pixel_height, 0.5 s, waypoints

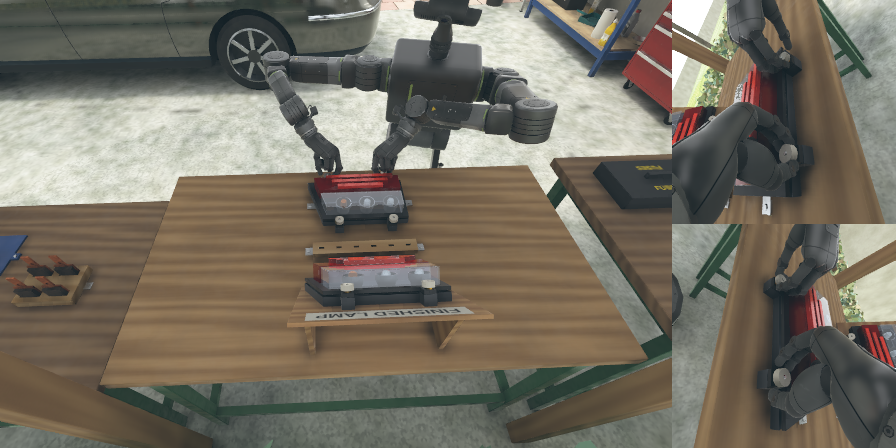R -35 734 819, -4 97 -25, 93 -6 -37, 30, tips 15 24 124, 24 69 125, 6 70 125, -10 40 66, -21 39 60. L 157 737 820, 5 97 -24, 92 5 38, 16, tips 16 -30 124, 24 -61 125, 6 -62 125, -10 -40 62, -21 -39 57. Base. Camera 783, 0 77 63, 100 1 0

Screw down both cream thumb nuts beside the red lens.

R326172049500500500499t500500500i500500500m500498500r500500499l500500500 L384172046500529500485t504464483i497519492m499517491r500500495l500499496 B500500500
